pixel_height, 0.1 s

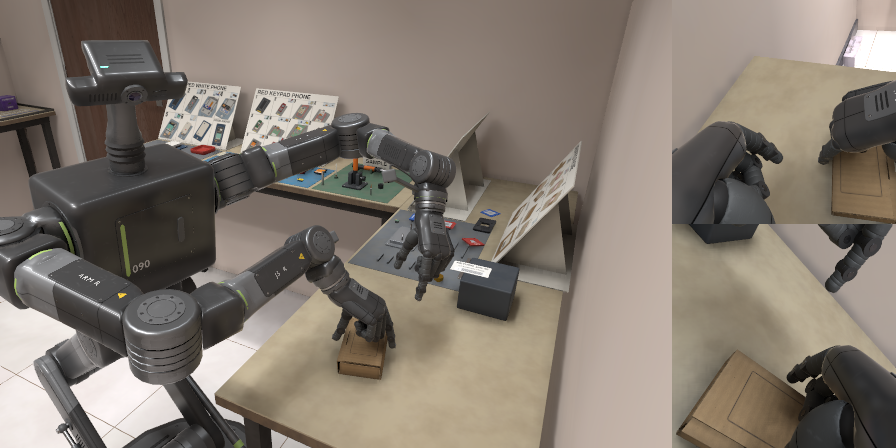R 58 599 745, 0 100 0, 98 0 -20, 66, tips 15 -9 124, 15 102 125, 6 43 74, -10 40 66, -21 39 59. L 147 500 809, -34 94 2, -31 -13 94, 58, tips 15 3 124, 15 -96 126, 6 -44 74, -10 -40 66, -21 -40 60. Base. Camera 633, 0 43 90, 100 0 0

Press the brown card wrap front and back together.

R363339032500500500499t500500500i500500500m500501500r500500500l500500500 L408277133500500500499t500500500i500500500m500500500r500500500l500500500 B500500500
